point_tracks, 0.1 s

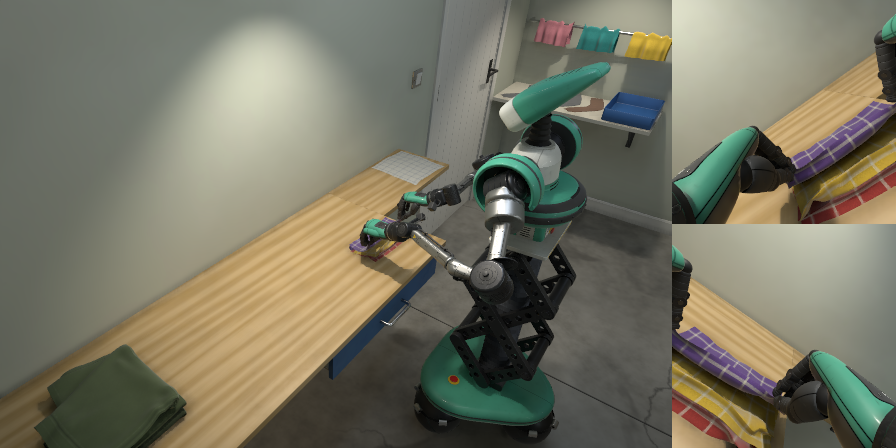R 248 -30 1843, -37 68 63, -75 -62 23, 0, tips 15 39 125, 23 50 125, 3 48 125, -12 47 122, -28 49 109. L 123 58 1712, -24 59 77, 69 67 -29, 0, tips 15 -42 125, 23 -48 125, 4 -50 126, -12 -47 122, -28 -49 109. Base. Camera 1924, 1 -83 -56
0: (415.6, 192.3, 1.767)
1: (402.5, 216.6, 1.841)
2: (398.4, 213.4, 1.845)
3: (0.015, 0.039, 0.125)
4: (0.023, 0.050, 0.125)
5: (0.003, 0.048, 0.125)
6: (-0.012, 0.047, 0.122)
7: (-0.028, 0.049, 0.109)
10: (380.4, 219.4, 1.619)
11: (371.8, 241.5, 1.709)
12: (367.8, 237.6, 1.715)
13: (0.015, -0.042, 0.125)
14: (0.023, -0.048, 0.125)
15: (0.004, -0.050, 0.126)
16: (-0.012, -0.047, 0.122)
17: (-0.028, -0.049, 0.109)
base: (0.000, 0.000, 0.000)

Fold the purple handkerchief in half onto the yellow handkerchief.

0: (418.4, 195.9, 1.766)
1: (404.8, 219.8, 1.840)
2: (400.7, 216.5, 1.845)
3: (0.016, 0.056, 0.118)
4: (0.021, 0.040, 0.122)
5: (0.004, 0.044, 0.123)
10: (383.5, 222.8, 1.617)
11: (374.3, 244.5, 1.707)
12: (370.3, 240.6, 1.713)
13: (0.017, -0.060, 0.118)
14: (0.020, -0.039, 0.121)
15: (0.005, -0.043, 0.123)
16: (-0.012, -0.046, 0.122)
